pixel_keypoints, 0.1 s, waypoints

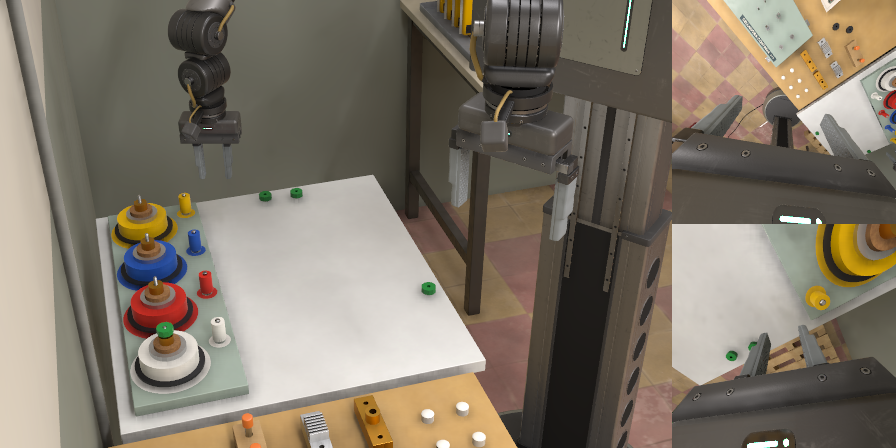R -234 -102 1892, 3 84 55, -100 0 6, 40. L 187 -15 1067, 3 84 55, -80 -31 51, 110. Base. Camera 1041, -3 -84 -54

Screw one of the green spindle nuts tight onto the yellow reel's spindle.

R407348527427427527397428525 L677331500 B500500500
